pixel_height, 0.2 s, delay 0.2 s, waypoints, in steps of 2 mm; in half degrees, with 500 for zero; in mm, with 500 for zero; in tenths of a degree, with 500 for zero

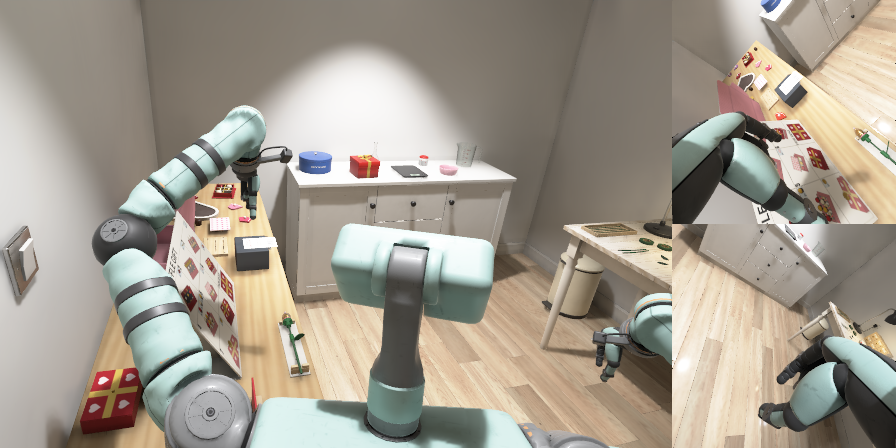R 539 543 615, 0 100 0, 31 0 95, 16, tips 13 20 104, 13 59 105, 5 37 62. L -162 363 849, 6 98 -17, 28 -18 -94, 61, tips 13 11 103, 13 -89 104, 5 -37 62. Base. Camera 1565, 3 41 91, 100 -7 0

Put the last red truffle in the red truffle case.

R601367511500499500499t500500500i500501500m500499500 L241210597501501500490t500491501i500508501m500500500 B500500500
